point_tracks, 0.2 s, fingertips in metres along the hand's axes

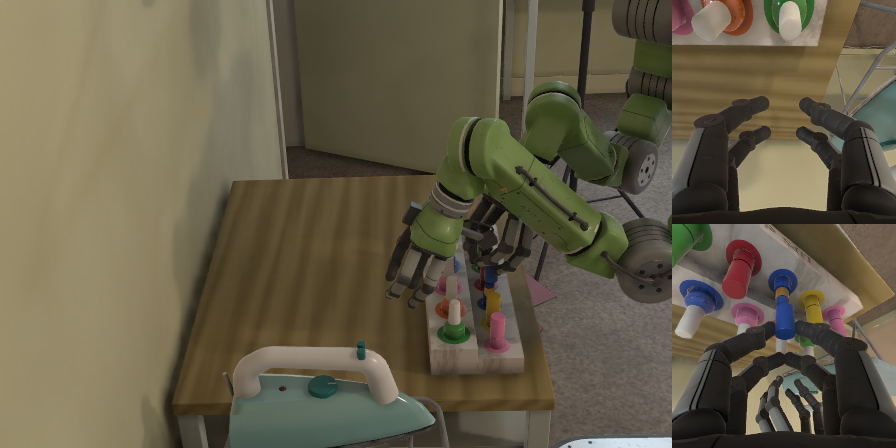R 234 58 1480, -37 90 23, 54 42 -73, 15, tips 18 -14 146, 18 17 146, -18 6 142, -18 -6 142. L 100 93 1402, -38 78 50, -5 52 -85, 30, tips 18 23 147, 18 -23 147, -18 -22 146, -18 22 146. Base. Camera 946, -5 -85 -52
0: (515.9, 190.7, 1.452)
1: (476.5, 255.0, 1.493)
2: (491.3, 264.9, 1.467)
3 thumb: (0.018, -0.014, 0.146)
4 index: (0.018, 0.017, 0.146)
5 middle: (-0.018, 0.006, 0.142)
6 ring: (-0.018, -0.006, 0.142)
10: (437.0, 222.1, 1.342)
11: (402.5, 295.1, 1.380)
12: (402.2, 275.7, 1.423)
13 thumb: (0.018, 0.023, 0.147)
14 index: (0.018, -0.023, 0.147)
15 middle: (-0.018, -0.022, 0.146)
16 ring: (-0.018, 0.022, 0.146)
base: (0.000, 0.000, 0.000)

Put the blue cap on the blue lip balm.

0: (515.6, 191.8, 1.453)
1: (479.4, 258.1, 1.488)
2: (488.0, 263.9, 1.473)
3 thumb: (0.018, -0.001, 0.141)
4 index: (0.018, -0.002, 0.138)
5 middle: (-0.018, 0.000, 0.139)
6 ring: (-0.018, 0.000, 0.139)
10: (437.0, 222.0, 1.342)
11: (402.5, 294.9, 1.381)
12: (402.2, 275.5, 1.424)
16 ring: (-0.018, 0.022, 0.147)
